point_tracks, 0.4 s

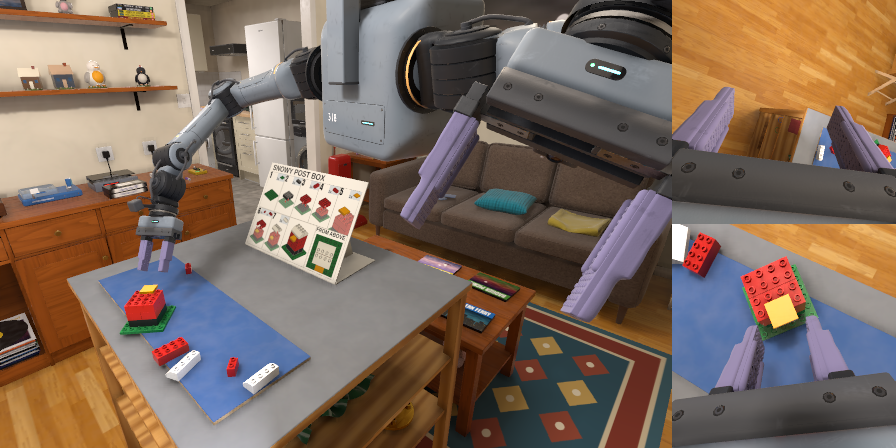R -449 105 916, -7 97 -23, -99 -3 14, 44. L 96 15 224, -51 86 5, -78 -49 40, 94. Base. Camera 551, -2 -93 -38
0: (161.0, 218.4, 0.945)
1: (164.5, 266.2, 0.912)
2: (140.6, 264.9, 0.921)
10: (603.4, 73.3, 0.218)
11: (412.4, 203.5, 0.247)
12: (593.1, 302.2, 0.202)
base: (0.000, 0.000, 0.000)

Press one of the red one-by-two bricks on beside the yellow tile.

0: (179.1, 213.5, 0.990)
1: (173.2, 259.6, 0.953)
2: (155.0, 254.7, 0.981)
10: (603.2, 73.2, 0.218)
11: (412.3, 203.5, 0.247)
12: (593.1, 302.2, 0.201)
